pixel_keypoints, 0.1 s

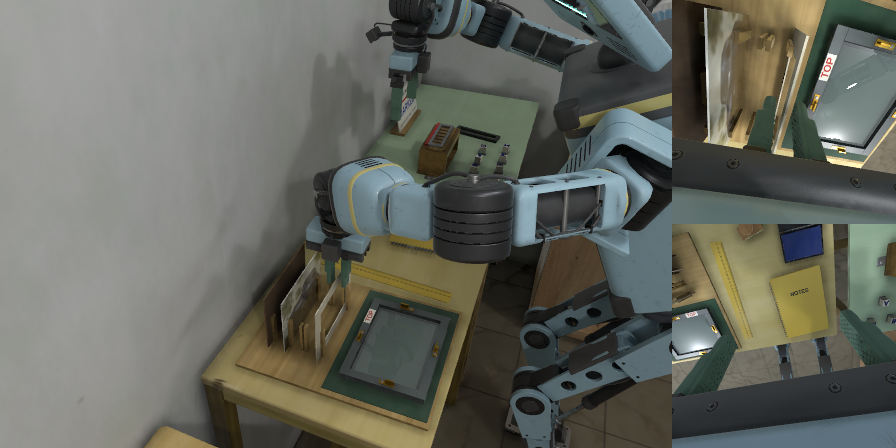R 147 -261 1180, 0 80 59, 37 -55 75, 110. L 4 105 1059, -1 81 59, 93 22 -29, 18. Base. Camera 1588, 0 -80 -59

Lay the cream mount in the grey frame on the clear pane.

R571237500 L502505500506581502496577497
